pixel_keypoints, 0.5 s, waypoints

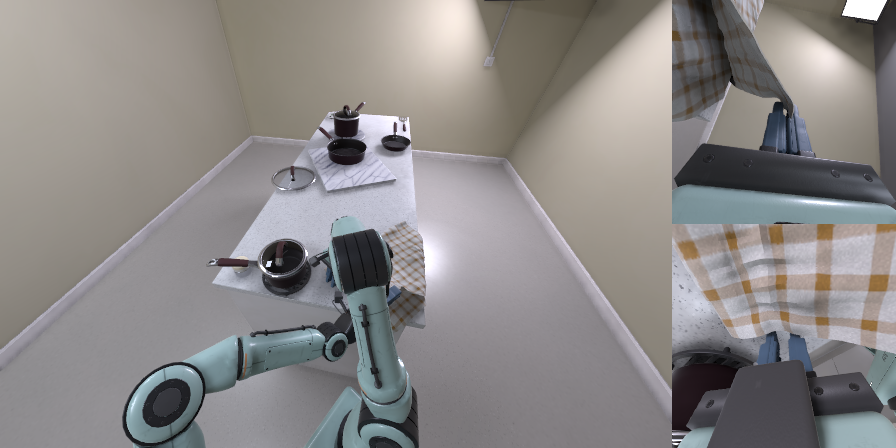R -13 200 790, -16 80 58, 67 52 -53, 16. L 164 193 629, 79 -34 51, 9 -76 -64, 5. Camera 1623, 0 -72 -69

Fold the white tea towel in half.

R506544523496575521503585522 L526636500558598505556604496
